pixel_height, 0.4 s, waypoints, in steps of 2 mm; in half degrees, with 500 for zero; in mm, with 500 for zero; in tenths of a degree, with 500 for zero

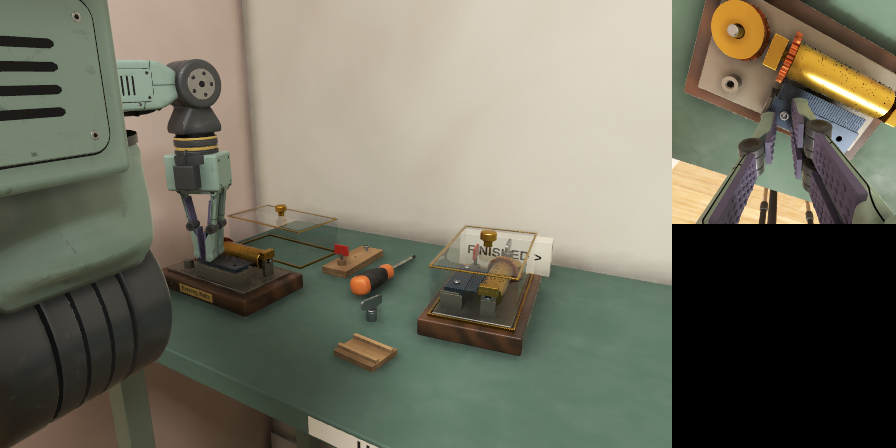R -210 244 738, 0 100 0, 98 0 -20, 13. Base. Camera 1143, -1 28 96, 100 3 0

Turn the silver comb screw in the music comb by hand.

R209246449500388500500 B500500500
